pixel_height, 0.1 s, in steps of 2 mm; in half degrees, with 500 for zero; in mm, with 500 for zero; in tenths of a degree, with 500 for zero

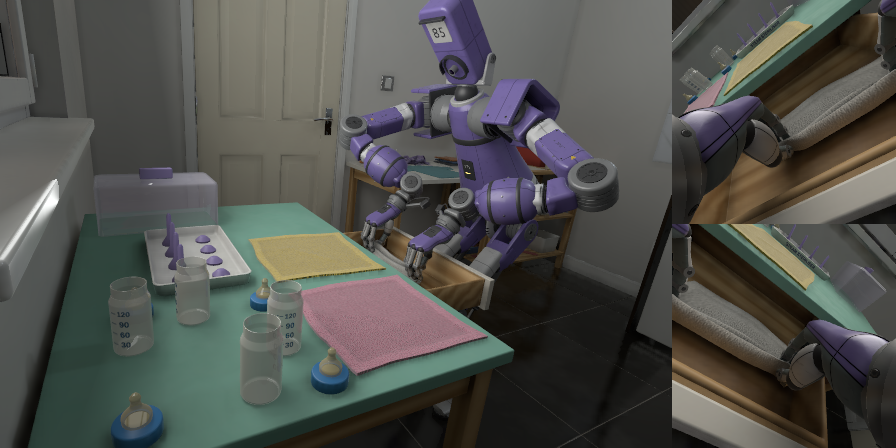R 158 432 1152, -7 100 -3, -88 -8 -47, 4, tips 16 43 122, 20 62 126, 3 61 125, -13 55 122. L 249 431 979, -7 100 -4, 88 7 47, 5, tips 17 -40 123, 21 -60 125, 4 -60 126, -12 -54 122. Base. Camera 1142, 2 30 95, 100 -7 0

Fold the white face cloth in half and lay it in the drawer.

R376247354501500499496t502524488i499480492m501491496r500500500 L416272355501500499495t502475488i499517493m500510496r500500500 B500500500
